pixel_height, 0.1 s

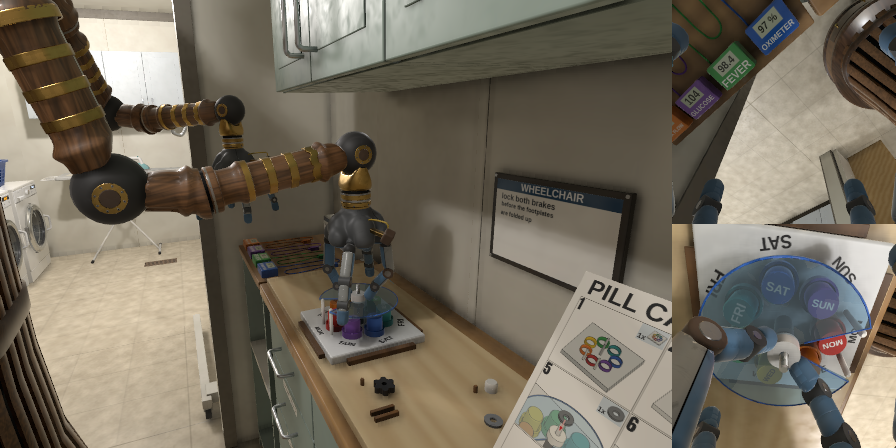R 35 350 784, 1 100 0, -96 1 29, 24, tips 0 -22 178, 116 0 177, 0 21 178, -116 0 177. L -293 257 1175, 0 100 0, 43 0 -90, 195, tips 0 110 179, 110 0 179, 0 -110 179, -110 0 179. Base. Camera 457, -1 25 97, 100 3 0

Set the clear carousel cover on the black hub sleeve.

R357294097500500500485t500510495i500500500m499486493r500500500 L238209200500500500500 B500500500
